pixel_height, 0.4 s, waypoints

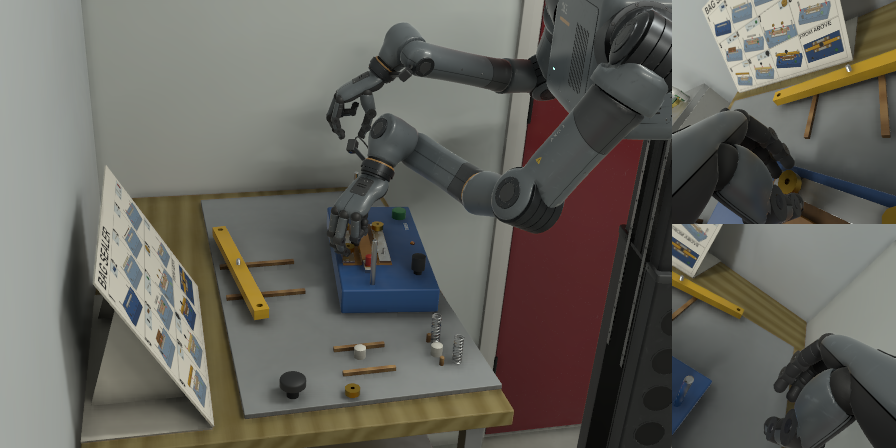R 55 631 1763, 0 100 1, -100 0 -3, 27, tips 17 25 123, 25 68 124, 6 69 124, -13 40 66. L 48 748 1458, 0 100 0, 60 -1 80, 27, tips 16 -25 123, 25 -68 125, 6 -68 125, -13 -40 67. Base. Camera 840, 1 44 90, 100 -3 0

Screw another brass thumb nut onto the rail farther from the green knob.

R350131208500500500501t500500500i500501500m500500500r500500500 L348242091500517500490t500496500i499505500m500506500r500500500 B500500500
